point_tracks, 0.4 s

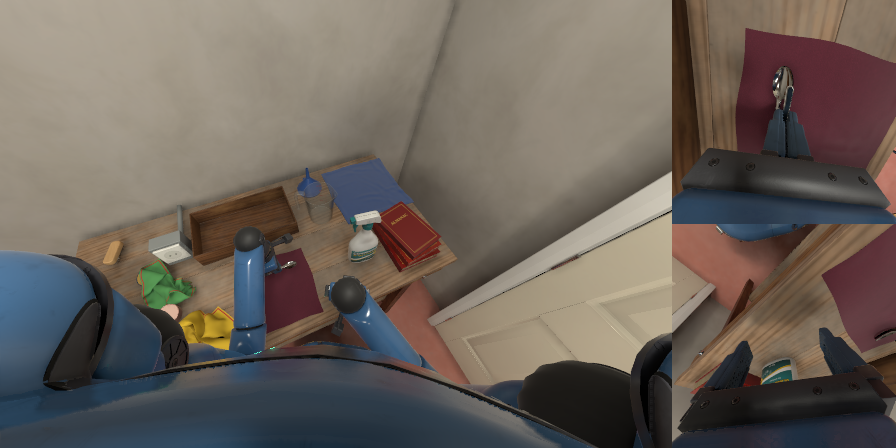R 34 214 701, 3 27 96, -99 -10 6, 94. L -209 156 792, 10 51 86, 38 77 -50, 7. Base. Camera 790, 0 -56 -83
0: (346.4, 292.4, 0.586)
1: (364.1, 293.6, 0.697)
2: (327.8, 289.3, 0.705)
10: (263.1, 254.0, 0.690)
11: (276.9, 270.4, 0.786)
12: (275.0, 263.8, 0.799)
base: (0.000, 0.000, 0.000)

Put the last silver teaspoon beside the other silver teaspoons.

0: (346.5, 292.5, 0.585)
1: (364.1, 293.6, 0.697)
2: (327.8, 289.3, 0.704)
10: (263.2, 254.0, 0.691)
11: (276.7, 269.5, 0.789)
12: (275.3, 264.6, 0.799)
base: (0.000, 0.000, -0.001)
